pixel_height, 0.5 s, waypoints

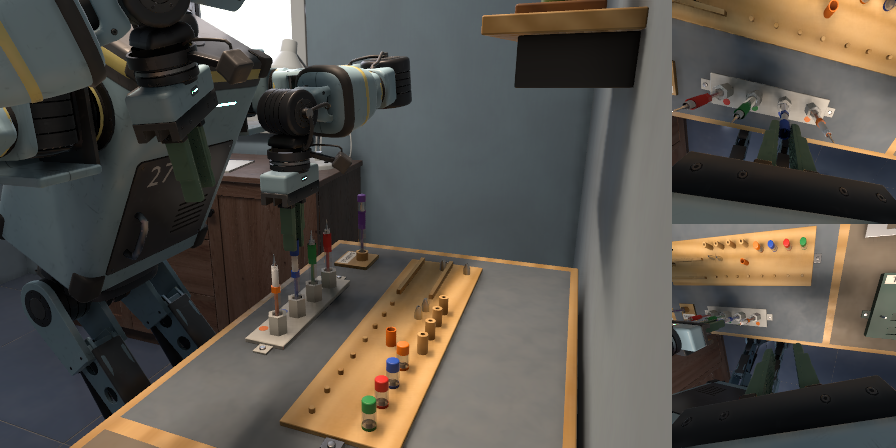R -160 132 593, 10 97 22, -16 24 -96, 26. L -76 282 821, 0 100 0, -40 0 -92, 15. Base. Camera 414, -1 30 96, 100 2 0

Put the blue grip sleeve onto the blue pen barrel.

R198183282 L293248119500500500494
